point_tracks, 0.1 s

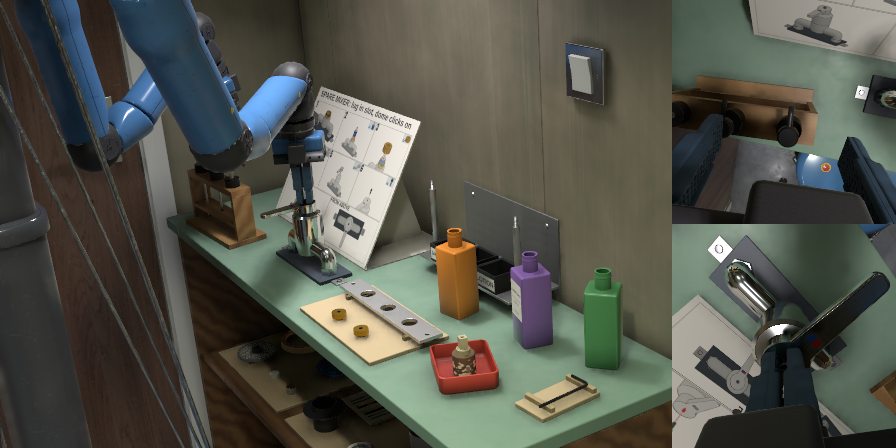R -60 -54 2024, 10 93 35, -99 6 12, 7. L -217 -193 2169, 25 82 52, 48 36 -80, 94. Base. Camera 801, -10 -93 -35
0: (296.7, 134.8, 1.982)
1: (310.7, 194.3, 2.022)
2: (296.9, 195.2, 2.025)
10: (211.4, 77.6, 2.107)
11: (241.1, 137.5, 2.124)
12: (219.0, 121.5, 2.215)
base: (0.000, 0.000, 0.000)

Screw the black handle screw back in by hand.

0: (297.0, 134.4, 1.982)
1: (309.5, 194.1, 2.023)
2: (299.1, 194.8, 2.025)
10: (211.8, 77.6, 2.107)
11: (241.4, 137.5, 2.124)
12: (219.3, 121.5, 2.215)
